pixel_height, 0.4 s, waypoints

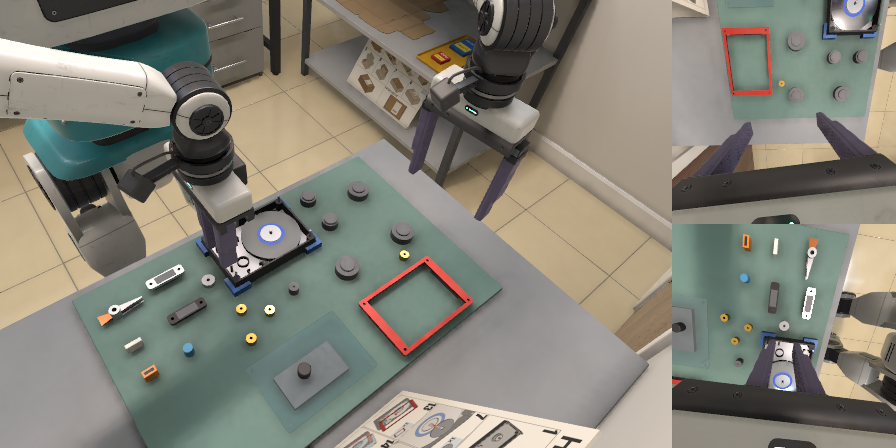R -117 566 395, 0 100 0, -62 0 78, 29. L 211 497 479, 0 100 0, -71 0 70, 112. Base. Camera 634, 7 78 62, 100 -9 0

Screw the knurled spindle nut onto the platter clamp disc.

R203264056500499500500 L448185137 B499500500
